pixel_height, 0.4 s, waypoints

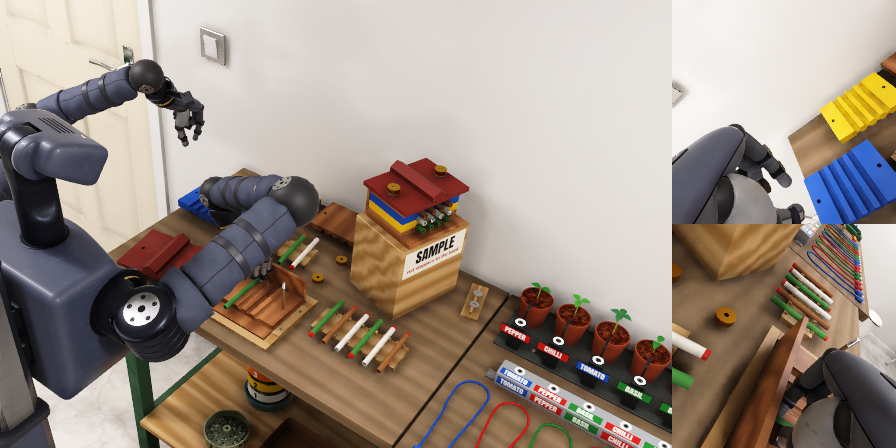R -104 1112 1241, 1 100 1, 81 0 -58, 1, tips 15 35 125, 16 57 126, 7 45 64, -10 42 57, -22 41 52. L -287 910 1497, 0 100 0, -56 0 -83, 8, tips 15 -30 124, 15 -63 125, 6 -43 75, -10 -40 66, -22 -39 60. Base. Camera 1153, 4 61 79, 100 -7 0

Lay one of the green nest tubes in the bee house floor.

R257275041500500500505t500497499i499504499m500500501r500500500l501499501 L190137243t500500500i500499501m500500499r499500500l501500500 B500500500
